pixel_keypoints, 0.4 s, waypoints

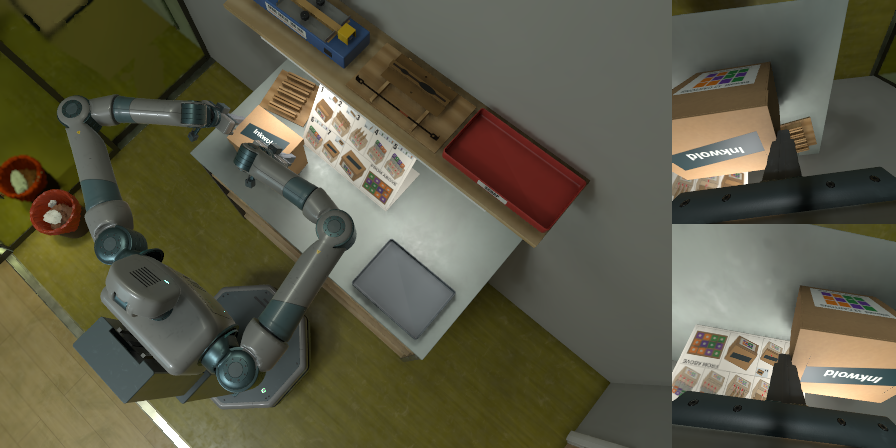R -151 -219 1663, 38 -12 92, -76 -61 24, 0. L -325 -356 1718, 37 -12 92, -76 -60 23, 0. Base. Camera 1723, -5 -28 -96

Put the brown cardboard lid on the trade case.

R436402506456404506452399506 L386343505404344504409349504 B500500500
